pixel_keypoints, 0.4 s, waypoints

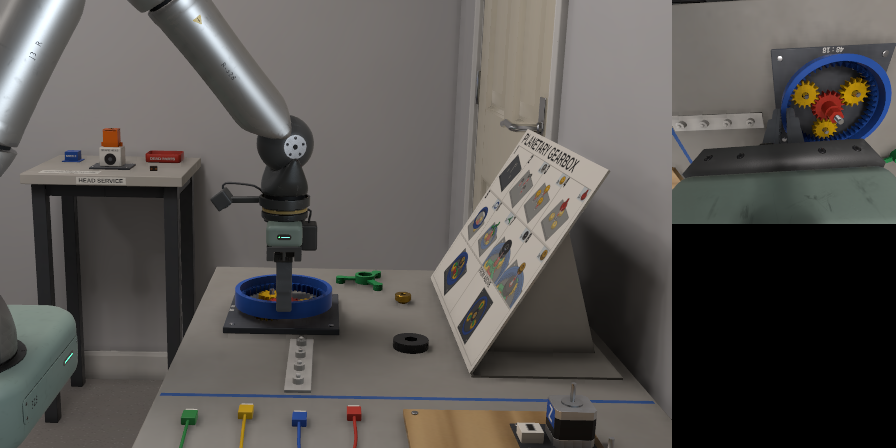R -73 108 1202, -2 97 23, -5 -23 97, 7. Base. Camera 422, 2 -97 -22

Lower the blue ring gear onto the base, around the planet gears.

R448500502447627504447620499 B500500500
